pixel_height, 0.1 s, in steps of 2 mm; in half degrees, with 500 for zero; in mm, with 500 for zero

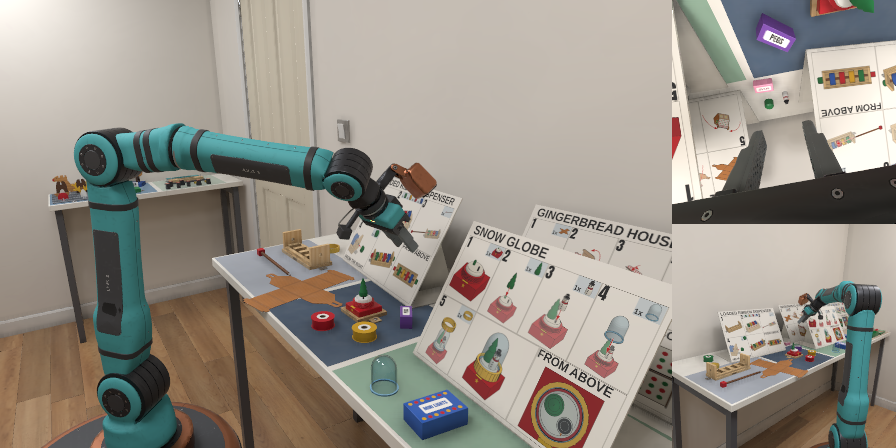R 138 343 1067, 54 77 34, -54 0 84, 40. Camera 1366, -1 26 96, 100 4 0

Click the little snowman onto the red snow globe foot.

R417240511491492515500
